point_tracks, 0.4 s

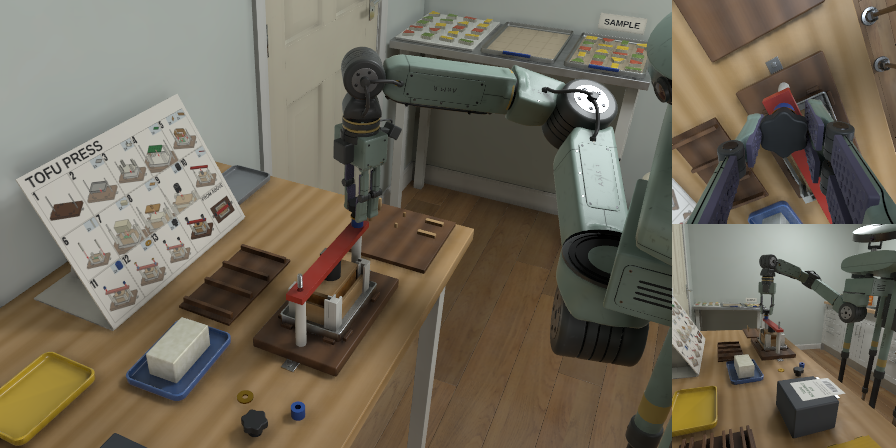R 40 -35 1216, -1 84 54, 61 44 -66, 35. Base. Camera 802, 1 -84 -54
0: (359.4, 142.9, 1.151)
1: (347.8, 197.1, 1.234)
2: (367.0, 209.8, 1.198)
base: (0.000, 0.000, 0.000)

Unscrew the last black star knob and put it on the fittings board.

0: (359.5, 142.9, 1.151)
1: (344.8, 201.6, 1.220)
2: (369.8, 205.0, 1.212)
